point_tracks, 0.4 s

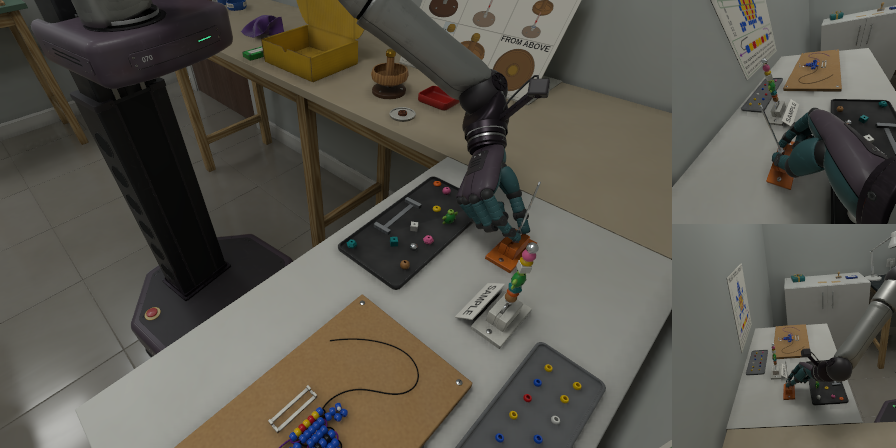R 278 9 606, 53 85 7, -73 49 -47, 2, tips 17 35 125, 16 59 126, 6 44 75, -10 40 66, -21 39 59. Camera 477, -4 -73 -68
0: (476.7, 162.1, 0.598)
1: (519.7, 225.6, 0.611)
2: (512.5, 232.7, 0.601)
3: (0.017, 0.035, 0.125)
4: (0.016, 0.059, 0.126)
5: (0.006, 0.044, 0.075)
6: (-0.010, 0.040, 0.066)
7: (-0.021, 0.039, 0.059)

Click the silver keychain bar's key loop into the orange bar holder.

0: (476.4, 164.4, 0.600)
1: (518.5, 227.7, 0.615)
2: (511.4, 234.8, 0.605)
3: (0.013, 0.035, 0.125)
4: (0.016, 0.059, 0.125)
5: (0.006, 0.044, 0.074)
